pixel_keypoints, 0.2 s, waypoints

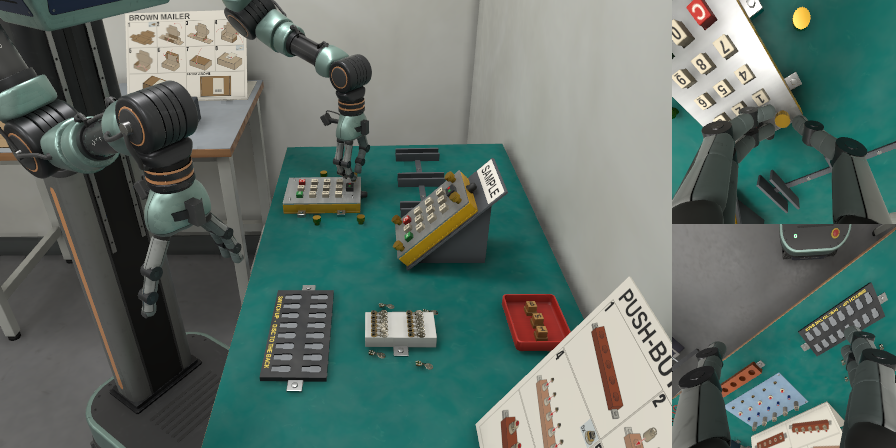R -198 73 790, 4 84 54, 61 -45 66, 126, tips 0 -75 146, 12 74 147, -12 74 147. L 42 -127 1359, 5 84 53, 59 -45 67, 18, tips 0 18 145, 12 -18 147, -12 -18 147. Base. Camera 679, -4 -84 -54

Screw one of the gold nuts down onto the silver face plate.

R340465500 L515348500517412504515425495t500501500i500500500m500500499 B500500500
